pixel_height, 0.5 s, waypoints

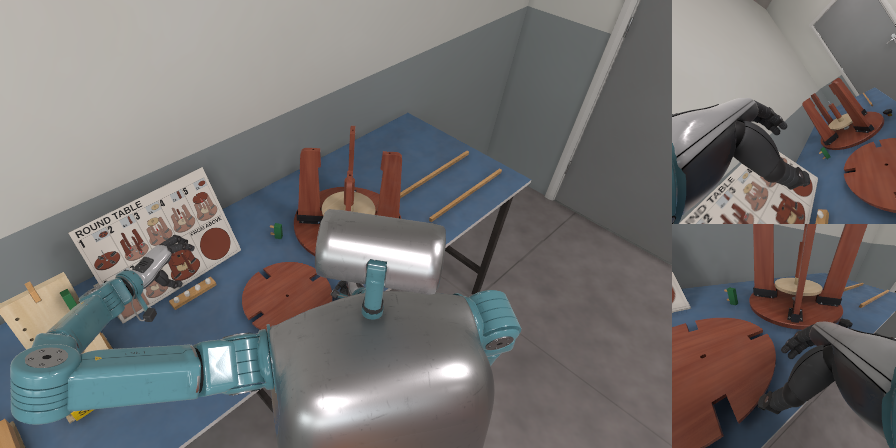R 18 1161 881, -55 82 14, 29 2 96, 75, tips 15 2 124, 21 92 125, 4 92 125. L -357 915 793, 38 75 54, -24 64 -73, 75, tips 15 -1 125, 21 -91 126, 4 -92 126. Base. Camera 1216, 1 70 72, 100 -2 0

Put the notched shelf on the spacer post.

R335299053500500500499t500500500m500499500 L230272154449481487499t500500500i500500500m500500500 B500500500
